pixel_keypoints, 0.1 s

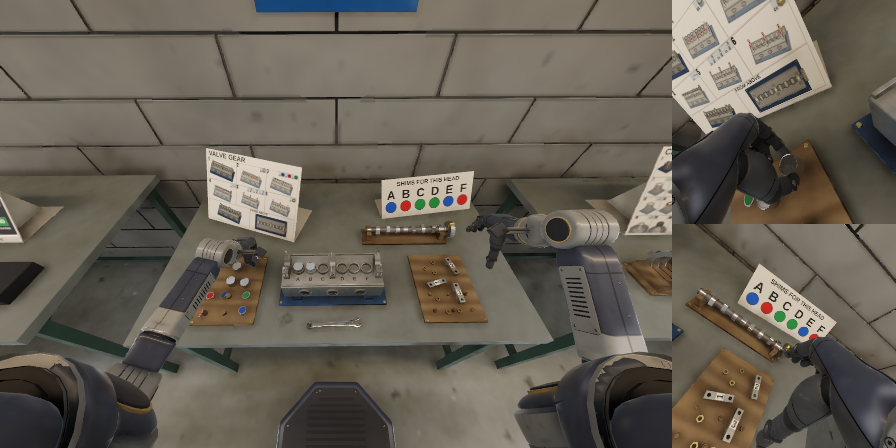R 390 58 607, 0 65 76, 0 -76 65, 96, tips 15 -12 123, 21 106 124, 4 106 125, -13 107 122, -28 104 102. L -295 124 804, 0 66 75, 1 75 -66, 14, tips 15 -26 124, 15 -65 125, 7 -44 69, -10 -40 61, -21 -39 55. Base. Head 0 49. Camera 743, 0 -66 -75

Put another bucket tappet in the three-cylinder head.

R667485500 L408512464417547473419540462t501488497i502512497m500500498r500500498l500500499 B500500500
